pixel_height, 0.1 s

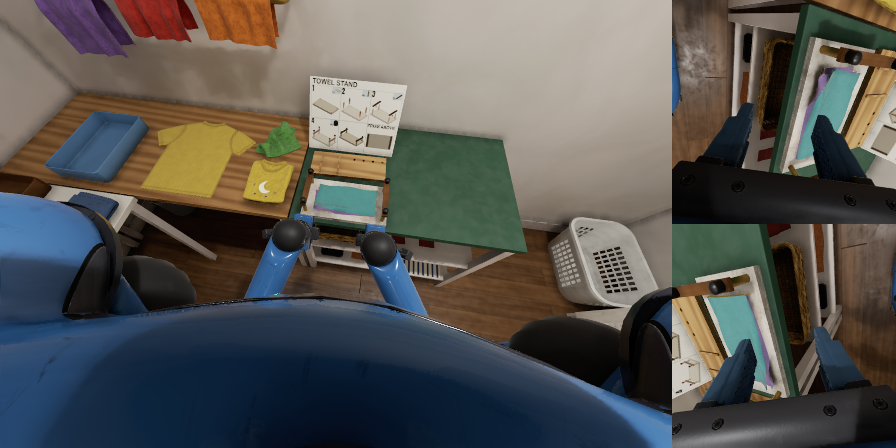R 108 658 269, 7 88 47, -14 47 -87, 60. L -87 658 299, 7 88 46, 14 -47 87, 60. Base. Head 8 64. Camera 824, 0 90 44, 100 0 0

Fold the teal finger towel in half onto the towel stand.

done
